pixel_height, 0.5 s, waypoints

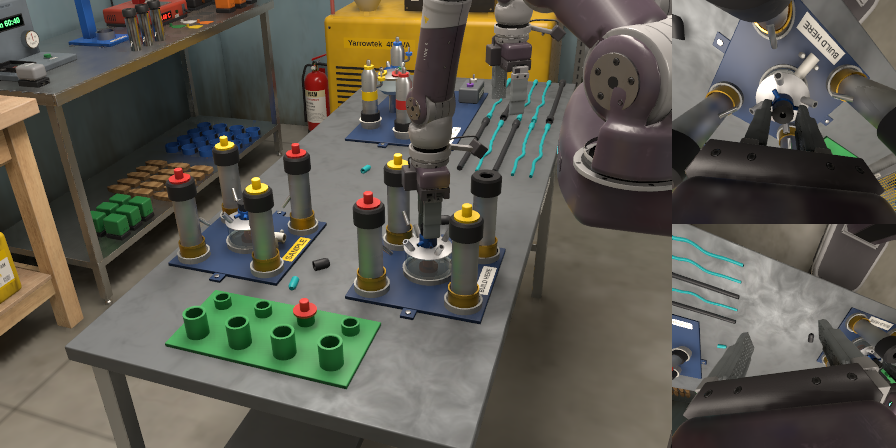R 323 450 1296, 0 100 0, 13 0 -99, 92. L 131 576 1019, 0 100 0, 8 0 -100, 35. Base. Camera 681, -3 48 87, 100 6 0

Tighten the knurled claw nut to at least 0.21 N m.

R506099231500500500500 L428224106500376500500 B500500500
